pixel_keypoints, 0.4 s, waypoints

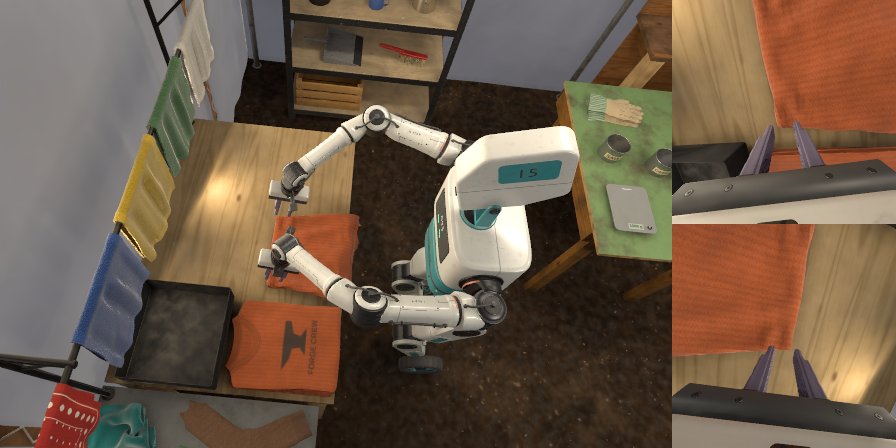R -190 -44 1611, -24 43 87, -97 -15 -20, 35. L -206 176 1498, -25 43 87, 96 20 18, 36. Base. Camera 2304, 6 -45 -89

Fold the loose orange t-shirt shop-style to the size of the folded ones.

R495437509483466501470463488 L487586474475597476462585468 B500500500
